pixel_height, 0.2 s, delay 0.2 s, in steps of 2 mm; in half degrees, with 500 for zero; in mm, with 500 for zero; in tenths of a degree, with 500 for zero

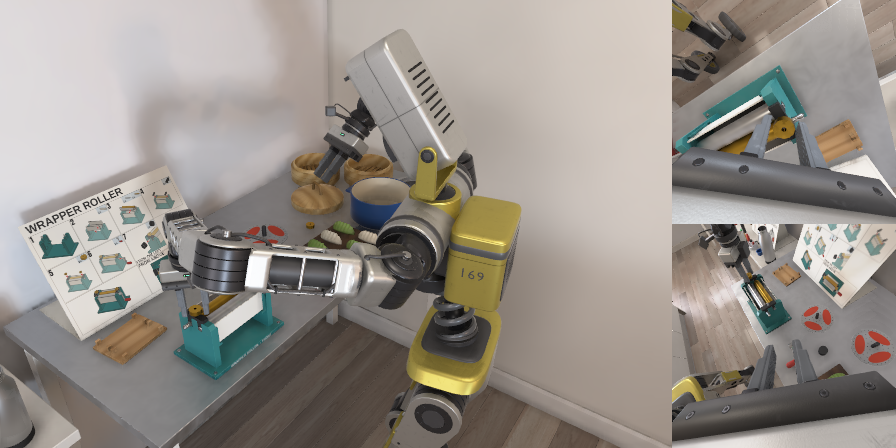R -37 615 1275, -60 71 -38, -53 1 84, 24. L -309 785 966, 0 100 0, -98 0 -19, 35. Base. Camera 1794, 0 51 86, 100 1 0

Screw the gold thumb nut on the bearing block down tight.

R322174590 L194308505500502500488
